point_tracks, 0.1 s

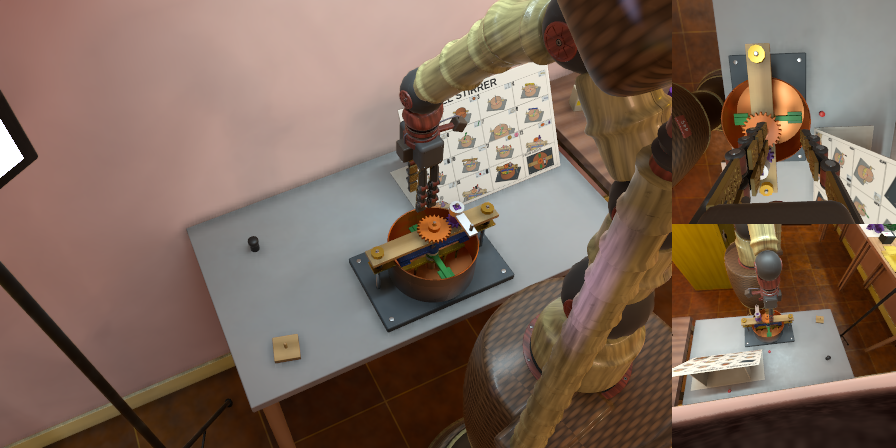R 177 -67 1316, 8 61 79, -41 -70 58, 44. Camera 2067, -7 -61 -79
0: (419.8, 151.8, 1.222)
1: (425.8, 201.8, 1.297)
2: (411.0, 181.4, 1.335)

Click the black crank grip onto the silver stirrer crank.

0: (393.8, 158.2, 1.246)
1: (401.0, 207.7, 1.321)
2: (386.4, 186.2, 1.360)
